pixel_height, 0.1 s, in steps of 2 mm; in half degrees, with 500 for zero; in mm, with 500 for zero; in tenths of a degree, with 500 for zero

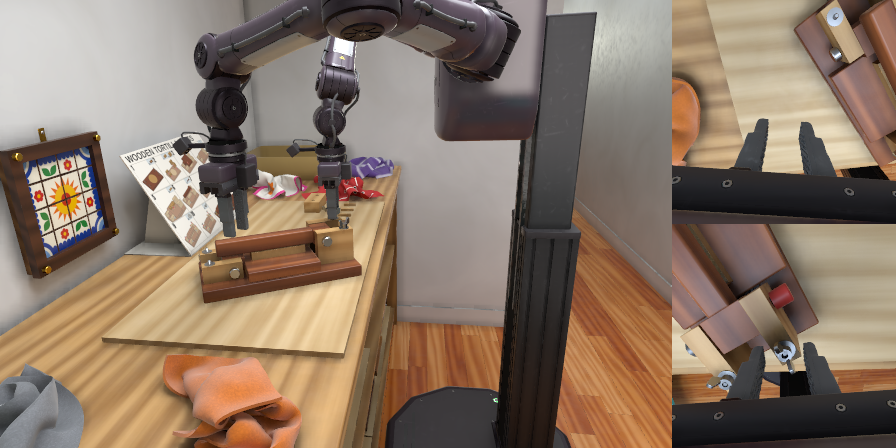R -20 327 1060, 0 100 1, 12 -1 99, 38. L -190 269 800, 0 100 0, 38 -1 92, 31. Base. Camera 1279, -1 32 95, 100 4 0

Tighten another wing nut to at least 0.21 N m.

R333209476500446500500 L235225505 B500500500
